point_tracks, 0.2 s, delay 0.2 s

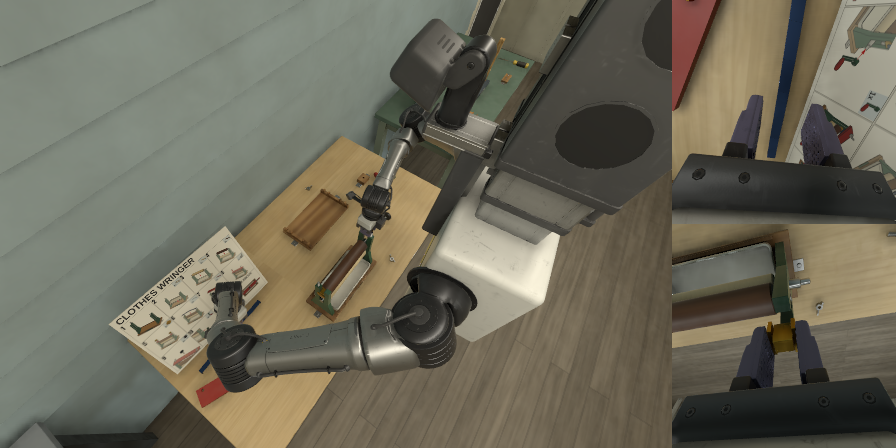R 113 17 1133, -4 53 85, 60 -67 44, 25. L -349 327 1084, -18 69 70, -83 -49 27, 41. Base. Camera 1203, 4 -53 -85
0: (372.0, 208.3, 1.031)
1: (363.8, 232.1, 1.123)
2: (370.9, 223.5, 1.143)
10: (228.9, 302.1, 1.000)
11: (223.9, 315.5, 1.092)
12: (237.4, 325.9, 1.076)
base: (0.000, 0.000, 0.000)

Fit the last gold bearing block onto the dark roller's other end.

0: (371.7, 208.9, 1.034)
1: (365.7, 230.2, 1.131)
2: (368.8, 226.3, 1.140)
10: (228.8, 302.1, 0.999)
11: (223.9, 315.6, 1.092)
12: (237.4, 325.9, 1.075)
